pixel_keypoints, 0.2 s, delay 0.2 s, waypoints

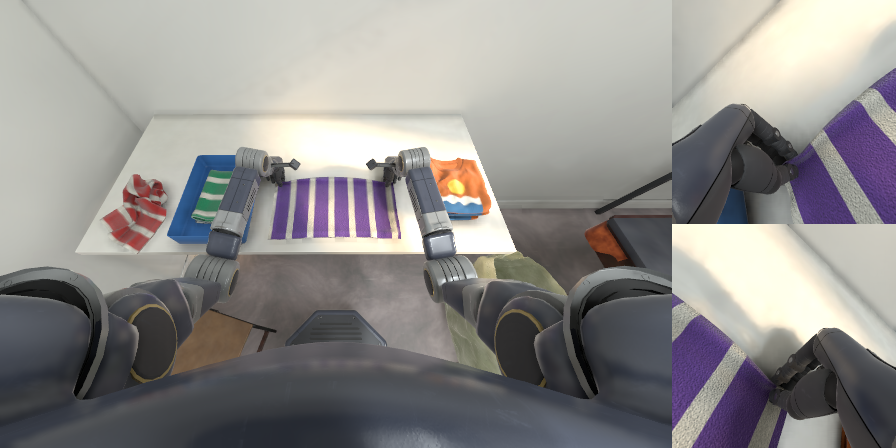R 186 -156 818, 0 50 86, 0 -86 50, 1, tips 15 35 125, 22 51 126, 3 52 126, -13 47 122, -28 49 109. L -202 -156 818, 0 50 86, 0 86 -50, 1, tips 15 -36 125, 22 -53 126, 4 -52 127, -13 -47 122, -28 -49 110. Base. Head 0 62. Camera 666, 0 -47 -88

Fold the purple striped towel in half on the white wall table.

R557397495550435499549433492t502520493i499490497m501493497r500500500l500501500 L436397495444435499444433492t502481493i498511496m500507497r500500500l500499500 B501500500
